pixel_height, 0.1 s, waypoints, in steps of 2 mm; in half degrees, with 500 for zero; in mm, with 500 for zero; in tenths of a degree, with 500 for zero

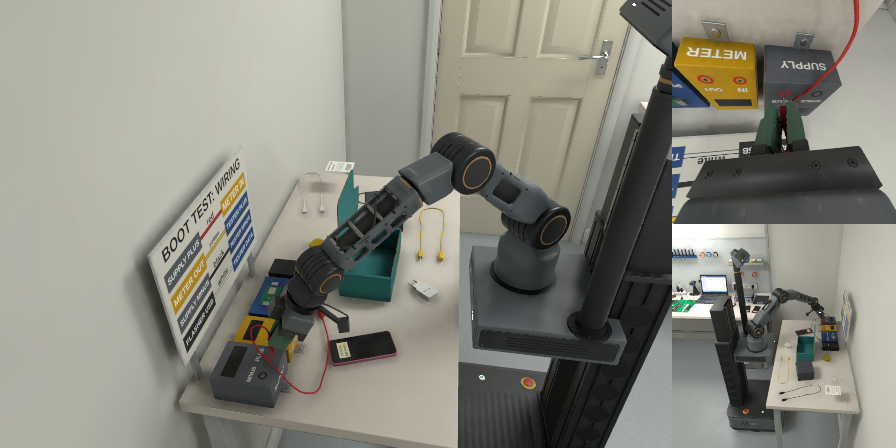R -146 752 699, -49 87 -7, 14 0 -99, 11. Base. Camera 1682, -2 56 83, 100 4 0

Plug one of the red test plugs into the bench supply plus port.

R276339464500500500489 B500500500
